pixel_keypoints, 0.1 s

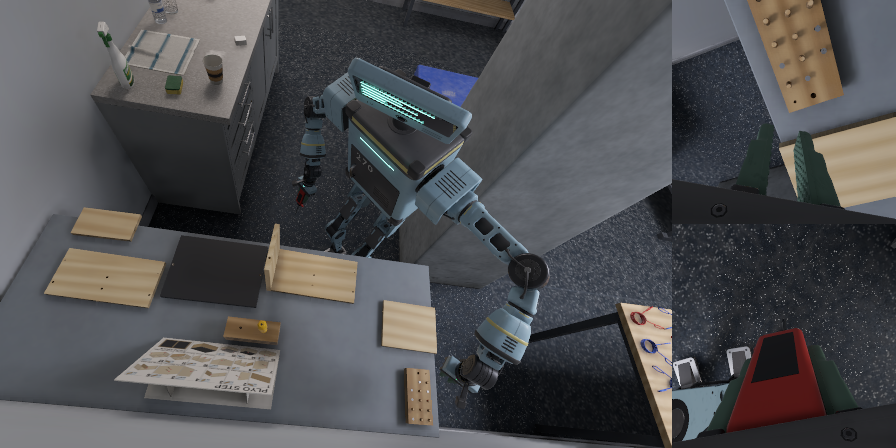R -190 -146 1788, -34 59 73, -63 -72 29, 42. L 373 512 1078, -14 48 87, -79 -58 19, 20. Base. Camera 2058, 15 -47 -87

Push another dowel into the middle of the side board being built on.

R471438500468463501463455498 L619724526598722523608734523 B500500500
